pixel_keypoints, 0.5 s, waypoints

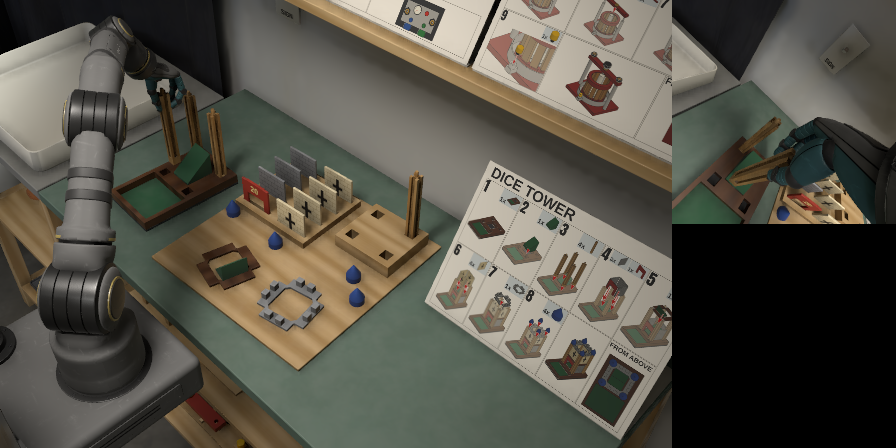R -353 -249 1599, -7 75 66, 74 -41 54, 12, tips 11 25 105, 19 51 104, 3 50 102. Base. Camera 1119, 0 -73 -68

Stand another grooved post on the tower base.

R313255520314332522322328517t500514496i499494498m501493497 B500500500
